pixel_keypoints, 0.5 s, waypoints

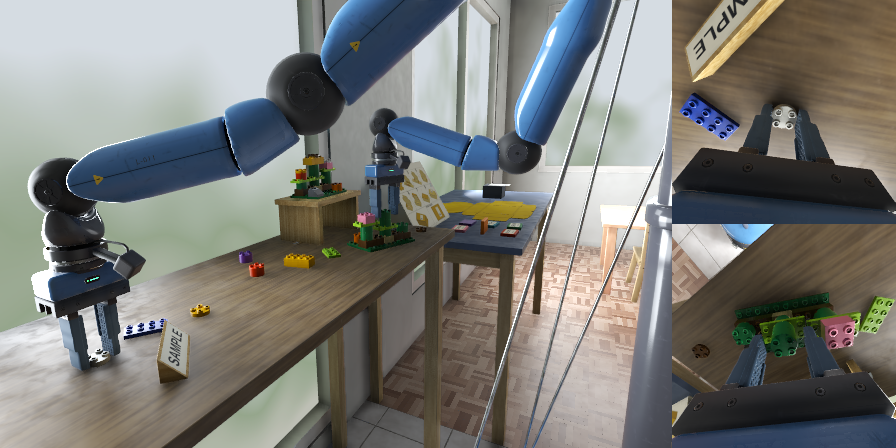R 128 -34 1069, 4 98 21, -81 15 -57, 50. L -326 173 553, 4 98 21, -51 20 -84, 31. Base. Camera 1198, -4 -98 -21

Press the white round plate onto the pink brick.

R547408499557474499538479499 L245556498253687522268677475 B500500500
